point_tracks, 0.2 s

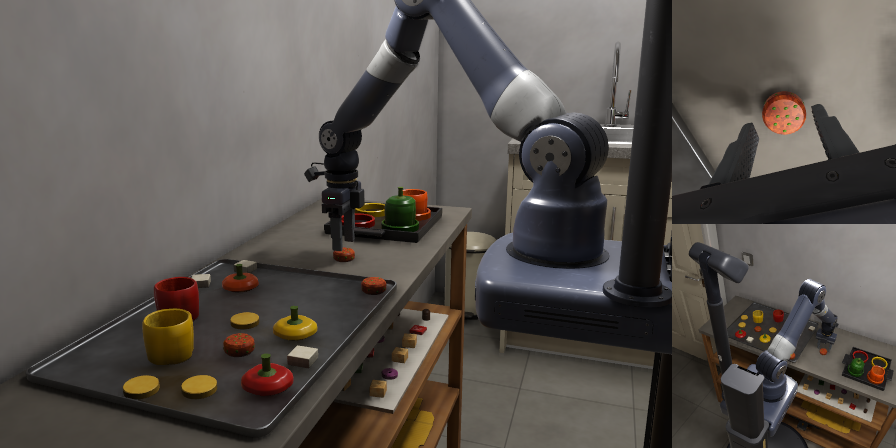R 16 36 1372, 3 96 28, 39 -27 88, 56. Base. Camera 461, -3 -96 -28
0: (340.7, 185.3, 1.339)
1: (335.4, 245.2, 1.339)
2: (348.9, 234.8, 1.406)
base: (0.000, 0.000, 0.000)

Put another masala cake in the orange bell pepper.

0: (341.1, 188.2, 1.341)
1: (335.8, 248.1, 1.341)
2: (349.2, 237.6, 1.408)
